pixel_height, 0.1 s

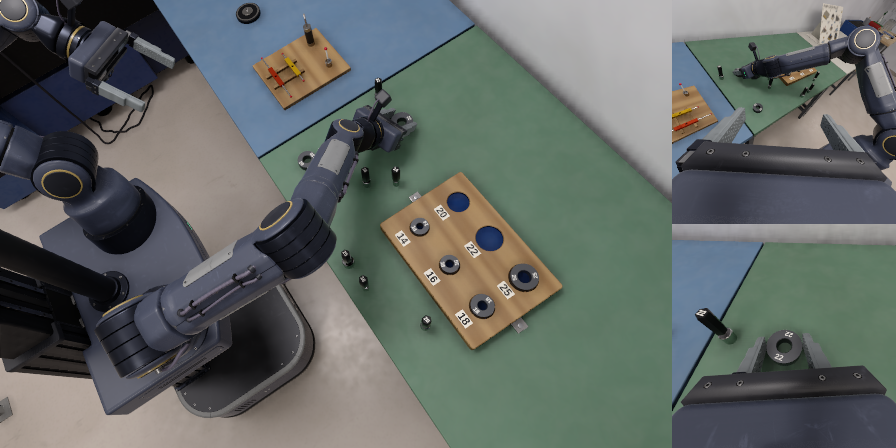R 31 900 615, 54 60 59, 74 0 -67, 53. L -414 615 542, 82 49 -30, -22 -22 -95, 110. Base. Camera 925, -12 92 37, 99 13 0

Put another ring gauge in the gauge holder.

R400119025500500500490 L152081311 B500500500
